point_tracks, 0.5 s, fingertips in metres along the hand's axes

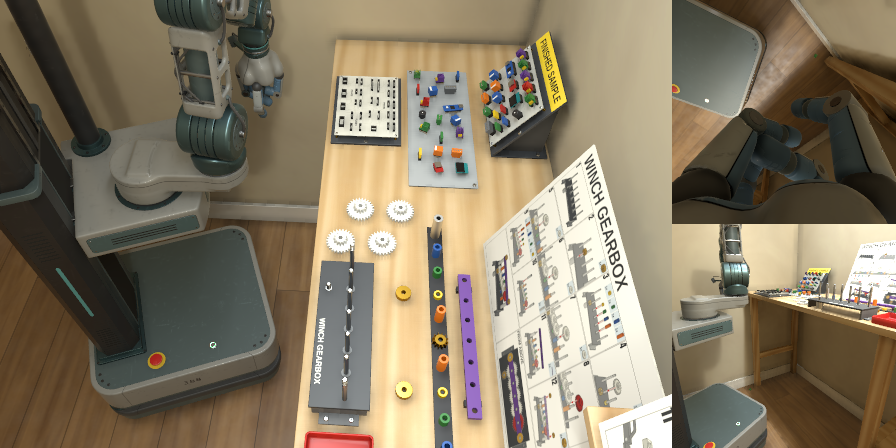R -177 -294 1423, 1 59 81, 100 5 -4, 0, tips 0 13 140, 24 0 158, 0 -21 98, -24 0 157. Base. Camera 1725, -1 -59 -81
0: (257.6, 64.1, 1.327)
1: (259.1, 103.6, 1.424)
2: (267.1, 103.9, 1.423)
3 thumb: (0.000, 0.013, 0.140)
4 index: (0.024, 0.000, 0.158)
5 middle: (0.000, -0.021, 0.098)
6 ring: (-0.024, 0.000, 0.157)
base: (0.000, 0.000, 0.000)

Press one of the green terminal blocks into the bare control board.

0: (259.9, 80.6, 1.365)
1: (261.2, 117.9, 1.463)
2: (269.1, 118.2, 1.462)
3 thumb: (0.000, 0.018, 0.137)
5 middle: (0.000, -0.023, 0.099)
